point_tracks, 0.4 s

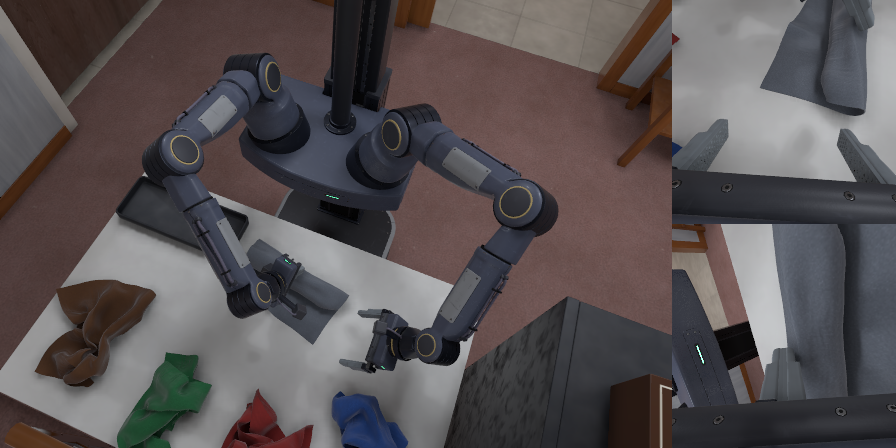R -91 112 1166, 37 -17 91, -43 84 33, 0. L 43 260 1093, -69 9 72, 36 -81 45, 110. Base. Camera 1940, 5 -47 -88
0: (273.4, 282.9, 1.057)
1: (299.2, 265.5, 1.163)
2: (295.9, 272.1, 1.170)
10: (395.1, 341.4, 1.007)
11: (363.6, 311.4, 1.123)
12: (344.0, 363.9, 1.064)
base: (0.000, 0.000, 0.000)

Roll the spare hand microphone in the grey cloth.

0: (271.0, 285.6, 1.055)
1: (297.0, 268.0, 1.161)
2: (293.6, 274.7, 1.168)
10: (395.1, 341.5, 1.007)
11: (363.6, 311.4, 1.123)
12: (344.0, 363.9, 1.064)
